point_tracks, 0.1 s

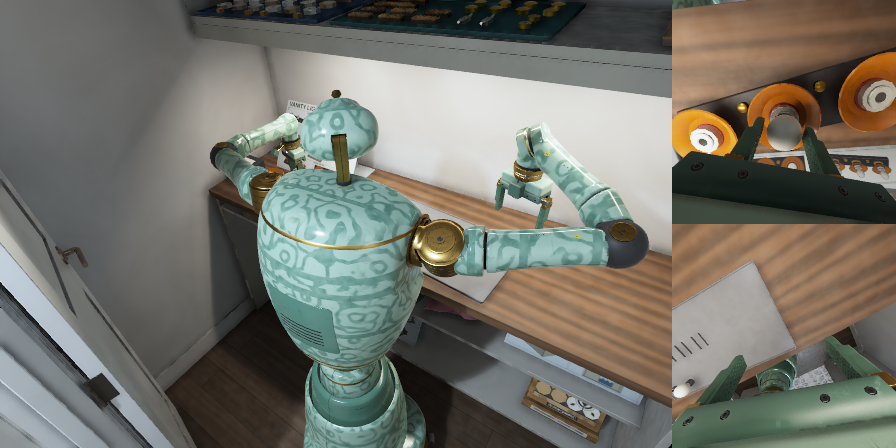R 474 -23 1042, 10 78 61, 56 47 -69, 110. L -154 -201 1597, 11 77 62, -55 -47 69, 54. Base. Camera 1772, -10 -77 -63
0: (526.4, 174.5, 0.968)
1: (496.5, 203.2, 1.086)
2: (540.0, 225.9, 0.997)
10: (290.8, 145.7, 1.522)
11: (291.8, 169.1, 1.622)
12: (300.8, 176.3, 1.572)
base: (0.000, 0.000, 0.000)

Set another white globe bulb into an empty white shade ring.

0: (526.4, 174.5, 0.968)
1: (496.5, 203.2, 1.087)
2: (540.0, 225.9, 0.997)
10: (290.5, 144.3, 1.519)
11: (291.5, 167.9, 1.619)
12: (300.5, 175.0, 1.569)
